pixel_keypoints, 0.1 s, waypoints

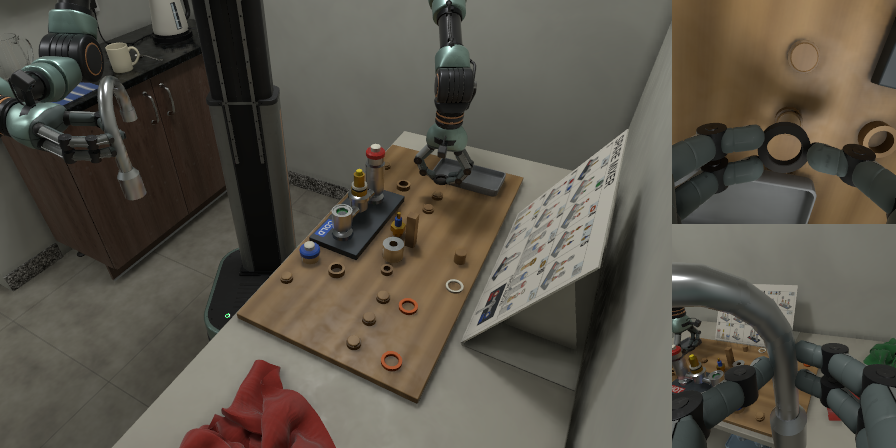R -341 -127 720, 97 22 -4, -18 63 -76, 13, tips 0 -15 144, 12 15 145, -12 14 145. L 251 -106 1135, 3 77 63, -93 -21 30, 27, tips 0 24 130, 12 -21 131, -12 -21 131. Base. Camera 717, -3 -77 -64

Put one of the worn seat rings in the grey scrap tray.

R200348500279367494271377507t500531482i500470483m500470484 L625351539612415535625419538t500492496i500506497m500506497 B500500500
